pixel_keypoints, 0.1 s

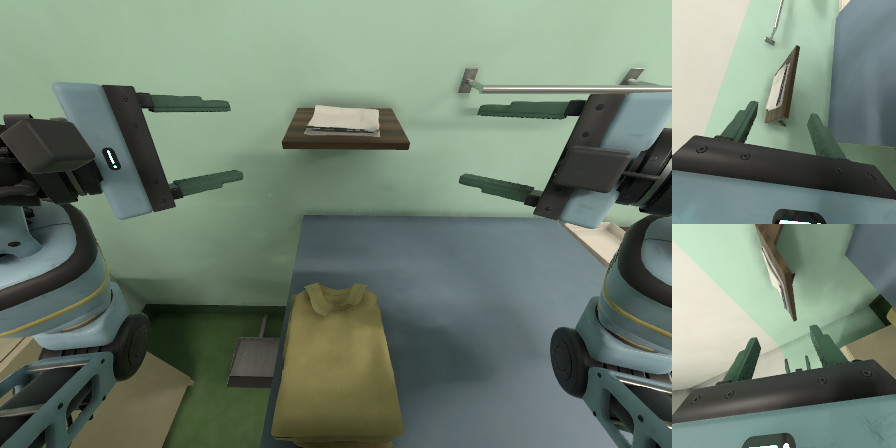R 176 -92 272, -68 -36 64, -1 88 48, 70. L -138 -99 276, 68 -34 65, 0 89 46, 70. Base. Head 0 43. Camera 532, 0 -73 -68

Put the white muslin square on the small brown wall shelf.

R796419491658326492633441493 L250404491395435494378320493 B500500500
